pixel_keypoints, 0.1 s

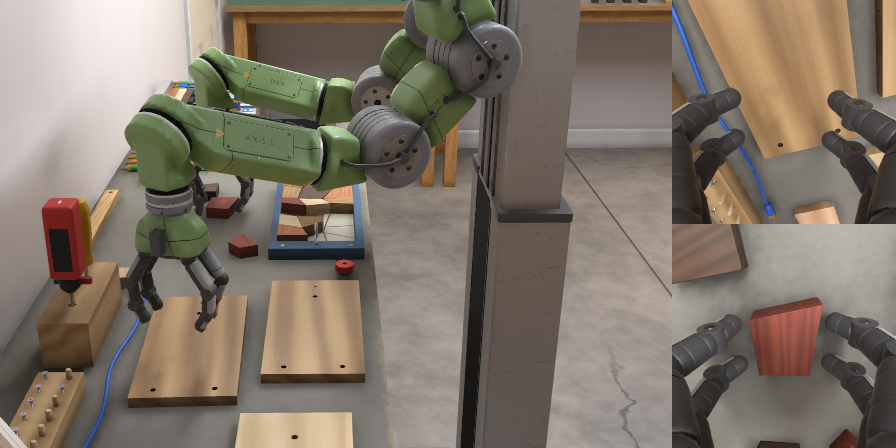R -223 -45 1750, 0 92 39, 99 5 -12, 62, tips 19 -39 146, 18 39 146, -18 39 147, -18 -39 147. L -213 117 1214, 0 92 40, 96 11 -26, 65, tips 19 40 146, 18 -41 147, -18 -41 147, -18 41 147. Base. Camera 679, 0 -92 -40

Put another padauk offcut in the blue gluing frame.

R382376500368463499401466501t500510500i500490500m500490500r500510500 L336506500369634501315621500t500500500m500500500r500500500 B500500500
